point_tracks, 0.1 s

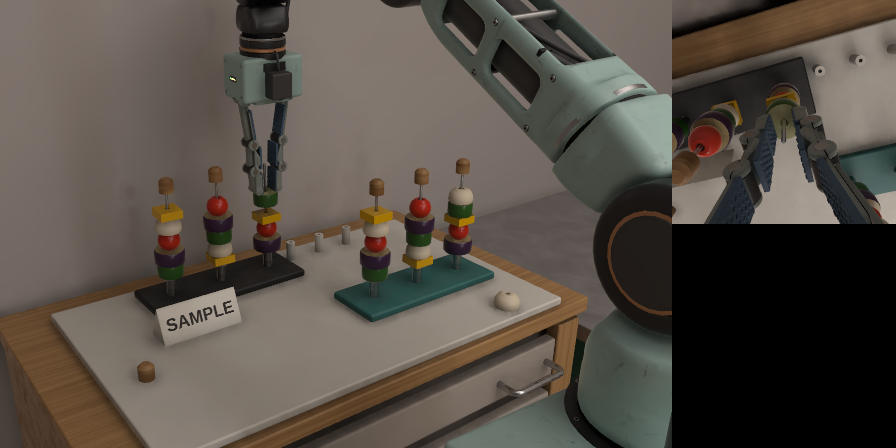R -104 -68 1103, -2 92 40, 81 -22 55, 19. Base. Camera 517, 0 -93 -37
0: (262.7, 96.7, 1.055)
1: (252.7, 179.3, 1.092)
2: (275.5, 174.4, 1.113)
base: (0.000, 0.000, 0.000)

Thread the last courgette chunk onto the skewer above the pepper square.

0: (263.0, 111.2, 1.063)
1: (253.2, 192.8, 1.100)
2: (275.9, 187.7, 1.121)
